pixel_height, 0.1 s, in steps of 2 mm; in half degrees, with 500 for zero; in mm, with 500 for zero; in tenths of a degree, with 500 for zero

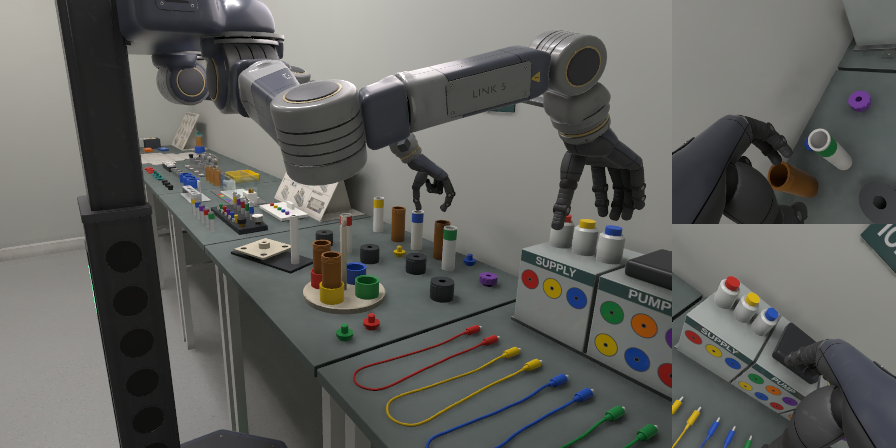R 356 182 638, 0 100 0, 86 0 50, 96, tips 15 -12 123, 21 106 124, 4 106 125, -13 107 122, -28 104 102. L 248 304 1170, -1 100 0, -100 -1 6, 48, tips 15 -15 124, 24 -79 125, 7 -79 125, -10 -40 66, -21 -39 59. Base. Camera 1245, 0 29 96, 100 1 0

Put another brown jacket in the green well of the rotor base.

R583214532 L439208462501507499501t500500500i500500500m500500500r500500500l500500500
